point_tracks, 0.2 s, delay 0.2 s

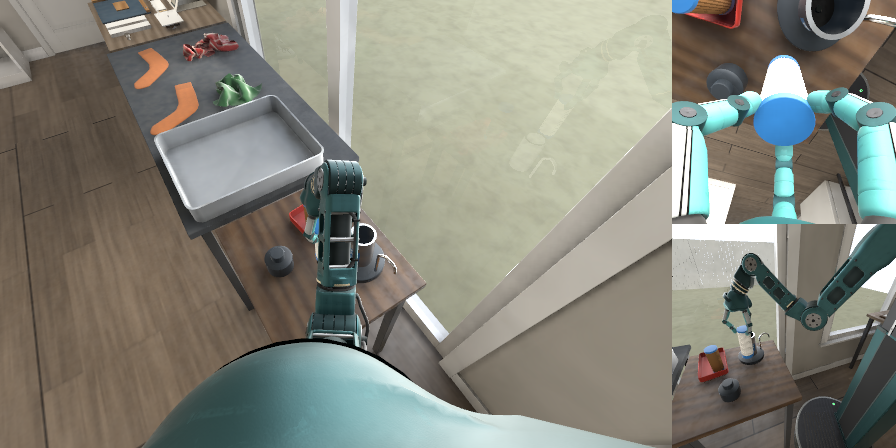R -26 7 761, -1 57 82, 45 74 -51, 48, tips 0 -32 151, 28 16 151, -29 17 152. Base. Head -14 55. Camera 875, 0 -57 -82
0: (322.6, 193.3, 0.662)
1: (317.9, 215.6, 0.778)
2: (330.2, 236.8, 0.744)
3: (0.000, -0.032, 0.151)
4: (0.028, 0.016, 0.151)
5: (-0.029, 0.017, 0.152)
base: (0.000, 0.000, 0.000)
head: (-0.243, 0.960)

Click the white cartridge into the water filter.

0: (351.6, 161.2, 0.624)
1: (345.8, 191.5, 0.737)
2: (352.6, 209.2, 0.708)
3: (0.000, -0.003, 0.138)
4: (-0.007, -0.004, 0.130)
5: (0.008, -0.004, 0.129)
